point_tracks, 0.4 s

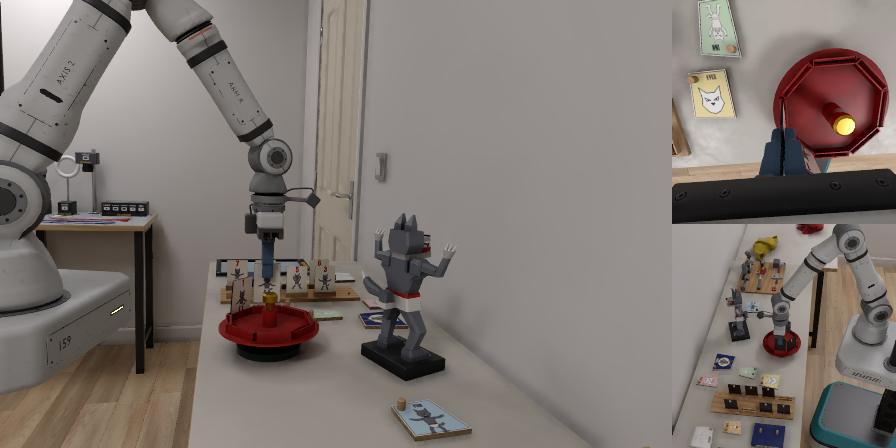R -136 94 931, -4 99 13, 24 14 -96, 2. Camera 351, 5 -99 -13
0: (267.7, 210.0, 0.915)
1: (265.7, 269.0, 0.941)
2: (266.7, 271.6, 0.920)

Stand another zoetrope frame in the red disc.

0: (267.5, 215.5, 0.916)
1: (265.5, 274.4, 0.942)
2: (266.5, 276.9, 0.922)
